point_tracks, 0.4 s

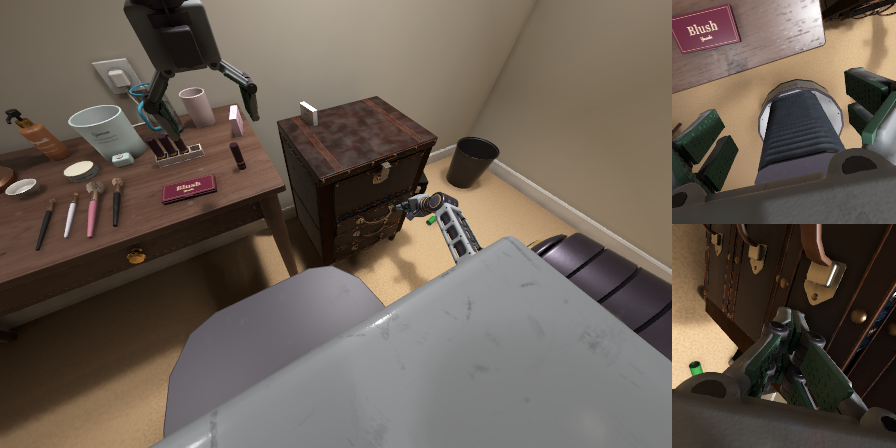R 299 -79 1004, -33 -5 94, -34 -93 -17, 0. L -201 -169 376, 0 62 79, 88 -37 29, 112. Camera 1151, 0 -61 -79
0: (420.1, 204.5, 0.891)
1: (402.3, 207.4, 1.006)
2: (401.0, 203.2, 1.003)
10: (174.6, 29.7, 0.281)
11: (253.8, 113.3, 0.395)
12: (172.0, 132.5, 0.356)

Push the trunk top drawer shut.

0: (419.2, 203.6, 0.895)
1: (401.4, 206.6, 1.009)
2: (400.1, 202.4, 1.006)
10: (174.4, 29.7, 0.281)
11: (253.7, 113.2, 0.395)
12: (172.0, 132.6, 0.356)
